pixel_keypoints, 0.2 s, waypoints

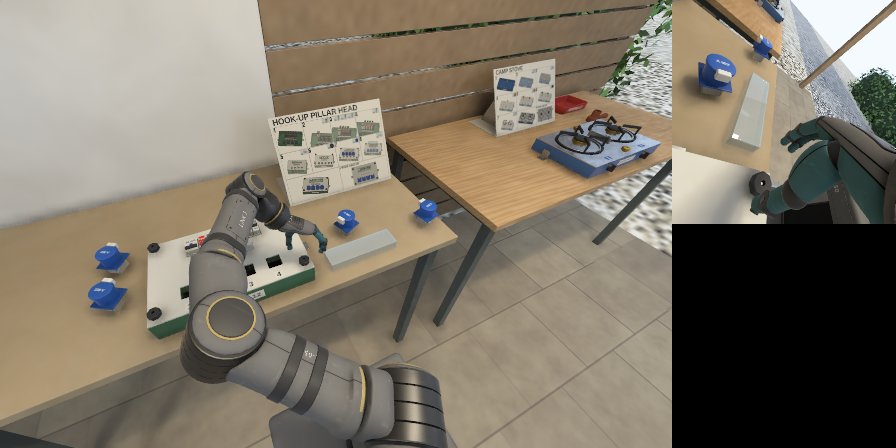R -78 58 722, 0 71 71, 100 2 -3, 67, tips 12 0 104, 18 79 105, 3 79 105. Base. Camera 666, 0 -71 -70

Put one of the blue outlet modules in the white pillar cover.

R471472521457530503492517534t500499500i500501500m500501500 B500500500
